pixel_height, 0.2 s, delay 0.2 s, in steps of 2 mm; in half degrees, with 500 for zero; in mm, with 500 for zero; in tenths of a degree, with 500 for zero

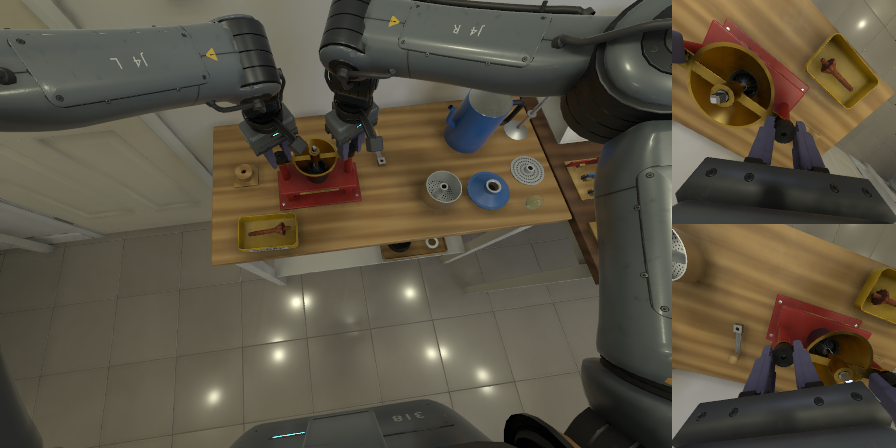R 31 521 353, 0 100 0, -82 0 -57, 27. L -128 521 332, 0 100 0, -82 0 -57, 27. Base. Camera 1490, 0 95 31, 100 0 0

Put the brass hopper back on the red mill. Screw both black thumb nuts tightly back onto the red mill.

R348148485500500500515 L279156484500499500510 B500500500
